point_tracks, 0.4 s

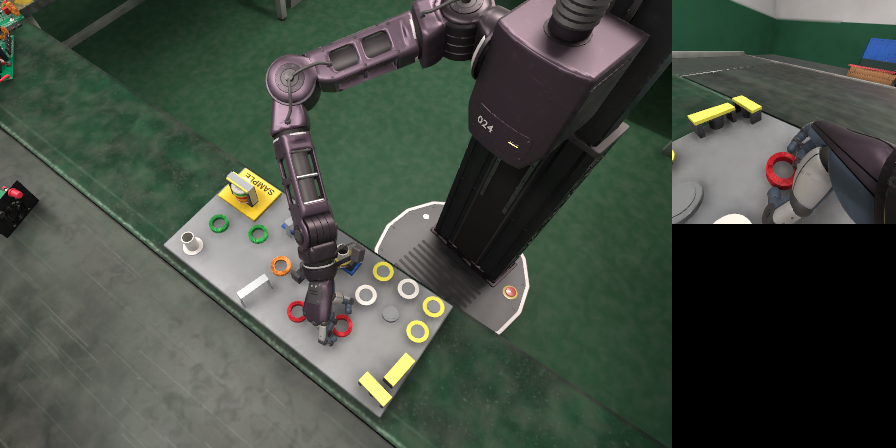R 14 198 859, 49 62 62, -45 78 -43, 32, tips 13 8 92, 13 69 92, 5 36 62, -8 34 56, -18 32 50. Base. Camera 1617, 0 -48 -87
0: (309.5, 293.3, 0.786)
1: (348.0, 314.3, 0.871)
2: (336.1, 338.0, 0.848)
3: (0.013, 0.008, 0.092)
4: (0.013, 0.069, 0.092)
5: (0.005, 0.036, 0.062)
6: (-0.008, 0.034, 0.056)
7: (-0.018, 0.032, 0.050)
base: (0.000, 0.000, 0.000)

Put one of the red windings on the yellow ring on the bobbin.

0: (309.5, 293.7, 0.787)
1: (346.6, 317.1, 0.870)
2: (337.3, 335.6, 0.852)
3: (0.014, 0.016, 0.090)
4: (0.013, 0.062, 0.091)
7: (-0.018, 0.033, 0.049)
